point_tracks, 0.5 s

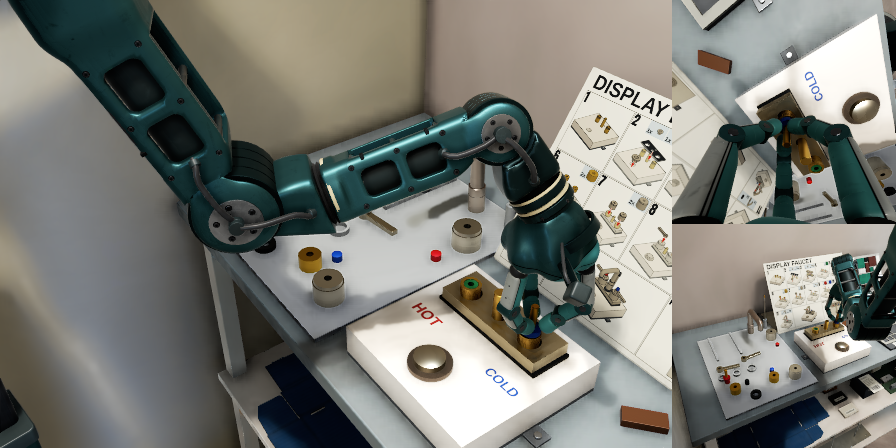R 228 107 841, 4 80 60, -89 -24 38, 10, tips 0 -12 151, 12 7 150, -13 7 151. Base. Camera 693, -4 -80 -59
0: (549.4, 234.1, 0.769)
1: (548.5, 321.1, 0.835)
2: (522.2, 313.3, 0.847)
3: (0.000, -0.012, 0.151)
4: (0.012, 0.007, 0.150)
5: (-0.013, 0.007, 0.151)
base: (0.000, 0.000, 0.000)

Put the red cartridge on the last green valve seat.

0: (538.4, 192.2, 0.768)
1: (542.4, 283.7, 0.833)
2: (508.3, 274.3, 0.847)
3: (0.000, -0.017, 0.152)
4: (0.016, 0.009, 0.152)
5: (-0.015, 0.009, 0.152)
